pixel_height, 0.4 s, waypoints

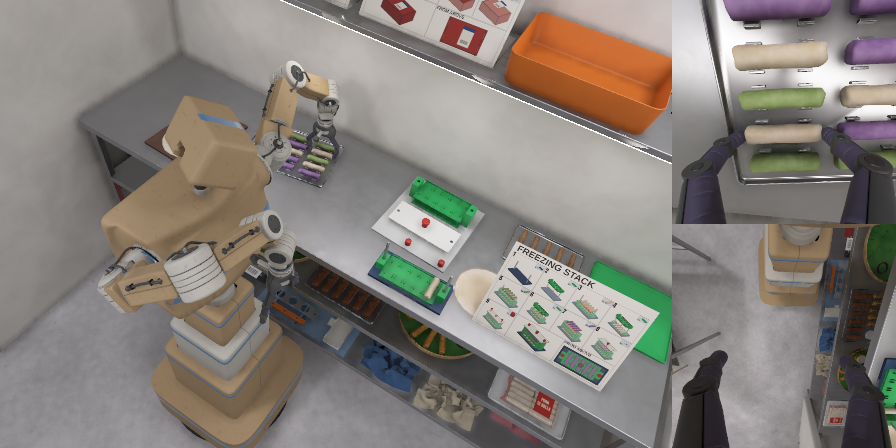R -42 1172 674, 0 100 0, 53 0 85, 126, tips 0 -74 146, 0 74 147. L 72 1389 1479, 0 100 -1, -93 0 38, 86, tips 0 51 146, 0 -52 147. Base. Camera 1414, 7 78 62, 100 -9 0

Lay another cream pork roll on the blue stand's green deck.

R279298242500500500500 L322147042500501500482t500493500i500511500 B500500500
